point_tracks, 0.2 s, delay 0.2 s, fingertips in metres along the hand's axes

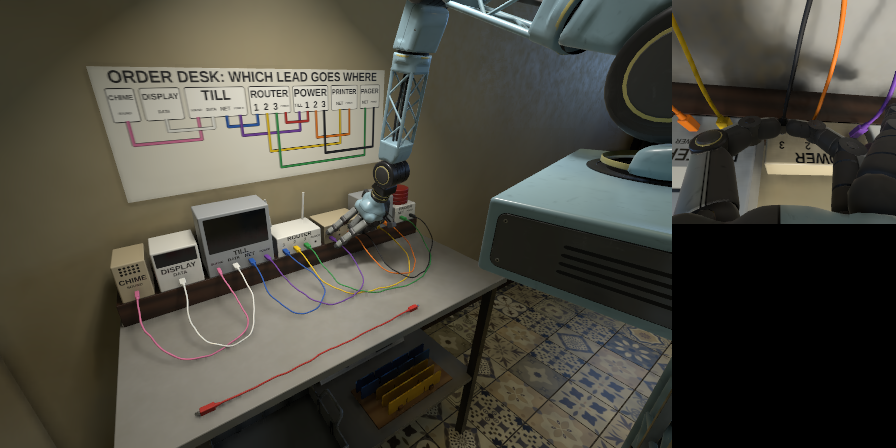R 92 29 1107, -26 66 71, -83 22 -51, 5, tips 0 -16 157, 30 126 156, 0 12 159, -30 124 157. Base. Camera 1366, -2 -92 -40
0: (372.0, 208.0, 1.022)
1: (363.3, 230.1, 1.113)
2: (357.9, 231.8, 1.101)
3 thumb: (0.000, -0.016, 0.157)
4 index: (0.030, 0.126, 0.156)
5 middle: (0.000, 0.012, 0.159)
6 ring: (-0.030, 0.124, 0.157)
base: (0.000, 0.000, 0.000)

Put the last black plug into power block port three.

0: (370.0, 207.1, 1.031)
1: (361.0, 229.2, 1.121)
2: (356.6, 230.5, 1.111)
3 thumb: (0.000, 0.001, 0.147)
4 index: (0.030, 0.126, 0.155)
5 middle: (0.000, -0.014, 0.142)
6 ring: (-0.030, 0.126, 0.156)
